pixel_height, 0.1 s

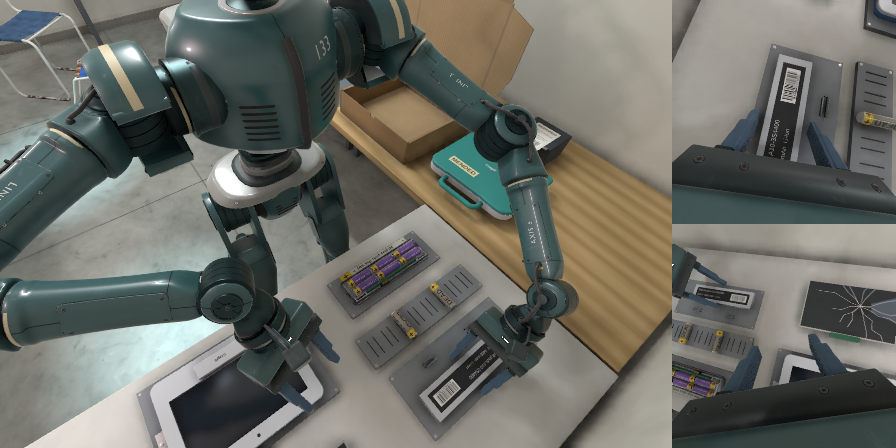R -23 542 118, 49 82 -29, -50 -1 -87, 66. L 266 692 167, -45 82 -34, -59 1 81, 68. Base. Camera 722, 1 80 60, 100 -1 0

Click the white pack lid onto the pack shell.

R317377180 L469370025500500500500 B500500500
